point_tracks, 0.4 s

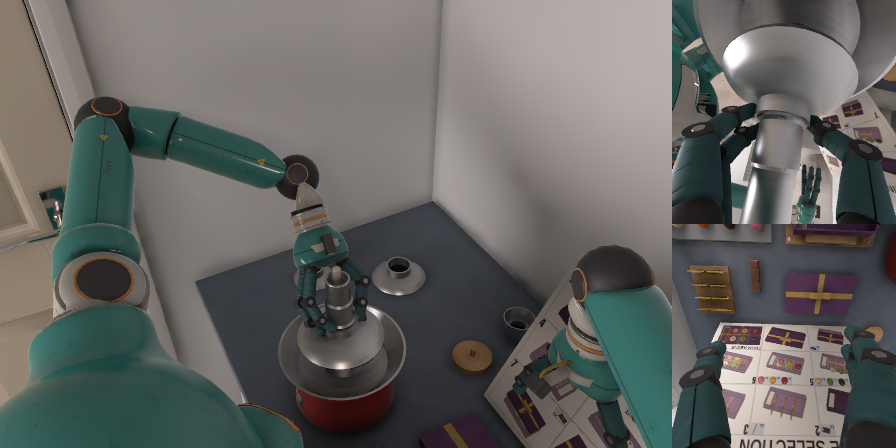R 284 240 769, 5 78 62, -50 -52 70, 126, tips 0 -75 146, 12 74 147, -12 74 147. L 10 148 997, 31 95 -5, 85 -25 46, 46, tips 0 32 145, 12 -36 147, -12 -26 146. Base. Camera 924, -5 -78 -62
0: (588.6, 356.5, 0.695)
1: (618.2, 468.6, 0.719)
2: (526.5, 379.8, 0.820)
3: (0.000, -0.075, 0.146)
4: (0.012, 0.074, 0.147)
5: (-0.012, 0.074, 0.147)
10: (317.7, 244.7, 1.004)
11: (358.8, 310.9, 1.012)
12: (323.1, 324.2, 0.982)
13: (0.000, 0.032, 0.145)
14: (0.012, -0.036, 0.147)
15: (-0.012, -0.026, 0.146)
base: (0.000, 0.000, 0.000)

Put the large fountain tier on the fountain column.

0: (588.6, 356.5, 0.695)
1: (618.1, 468.6, 0.719)
2: (526.4, 379.8, 0.820)
10: (318.2, 254.3, 1.016)
11: (355.7, 320.6, 1.022)
12: (328.1, 331.5, 0.998)
13: (0.000, 0.022, 0.143)
14: (0.012, -0.021, 0.144)
15: (-0.012, -0.023, 0.145)
